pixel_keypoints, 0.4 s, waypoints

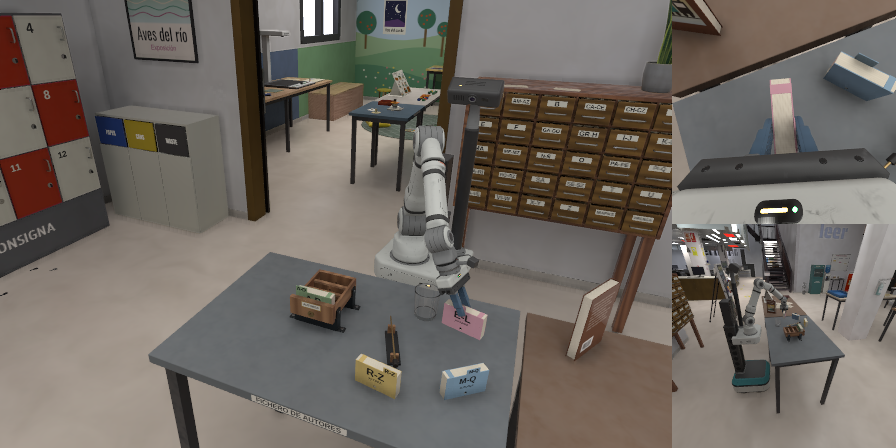R 378 253 1320, 36 93 10, -64 32 -70, 29. Base. Camera 926, 1 -90 -43

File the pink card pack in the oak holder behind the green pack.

R581547507597597507591606511 B500500500
